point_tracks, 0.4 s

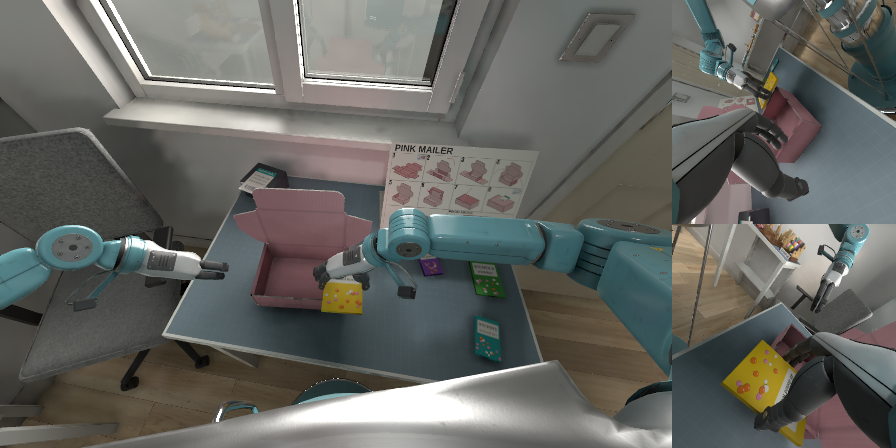R 17 141 569, 0 60 80, -100 -5 4, 85, tips 15 -3 125, 21 97 126, 5 98 125. L -299 110 553, 0 29 96, -100 -3 1, 62, tips 15 -8 125, 21 -86 125, 4 -85 125. Base. Camera 654, 0 -60 -80
0: (344.1, 258.5, 0.473)
1: (365.2, 285.3, 0.567)
2: (319.9, 282.3, 0.571)
3: (0.015, -0.003, 0.125)
4: (0.021, 0.097, 0.126)
5: (0.005, 0.098, 0.125)
10: (167.4, 264.9, 0.439)
11: (184.3, 271.2, 0.554)
12: (220.4, 272.4, 0.553)
13: (0.015, -0.008, 0.125)
14: (0.021, -0.086, 0.125)
15: (0.004, -0.085, 0.125)
base: (0.000, 0.000, 0.000)

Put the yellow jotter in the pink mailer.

0: (300.8, 239.1, 0.509)
1: (324.4, 267.1, 0.602)
2: (288.0, 264.9, 0.606)
3: (0.015, 0.014, 0.126)
4: (0.021, 0.087, 0.127)
5: (0.005, 0.091, 0.126)
10: (167.3, 264.9, 0.439)
11: (184.3, 271.2, 0.554)
12: (220.4, 272.4, 0.553)
